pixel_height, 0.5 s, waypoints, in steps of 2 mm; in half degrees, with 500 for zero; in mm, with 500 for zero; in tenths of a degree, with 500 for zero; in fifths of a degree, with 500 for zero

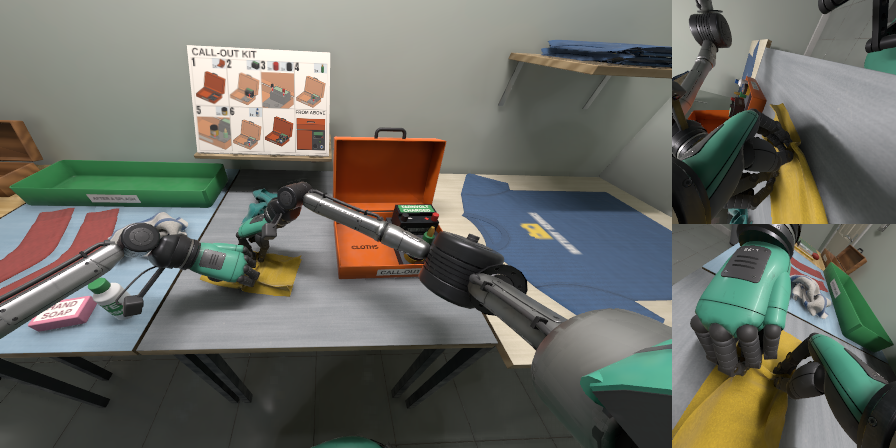R -188 462 382, -5 99 -9, -98 -3 18, 2, tips 15 37 125, 23 51 126, 6 57 124, -10 40 63, -21 40 57. L -194 461 314, 15 90 41, -98 8 17, 0, tips 15 -40 125, 24 -57 125, 7 -54 127, -10 -40 63, -21 -39 57. Base. Head -16 33. Camera 1278, 3 66 75, 100 -4 0

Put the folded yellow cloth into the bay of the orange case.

R255251418500500500498t502522492i498492496m500494498r500500495l500501496 L242272419499500501499t502480492i499508498m498512494r500500495l500500496 B500500500 E500500
